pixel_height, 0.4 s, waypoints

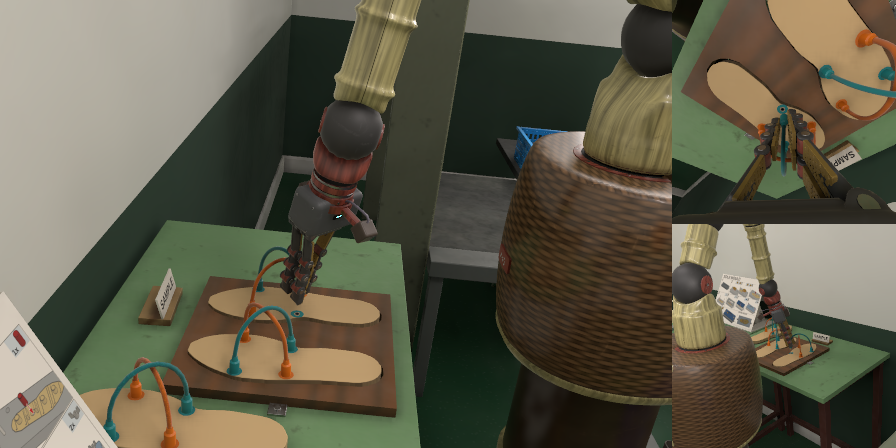R -8 513 916, -19 96 19, -71 0 -70, 12. Camera 589, 4 41 91, 100 -9 0

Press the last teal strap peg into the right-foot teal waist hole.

R298288066503500500488
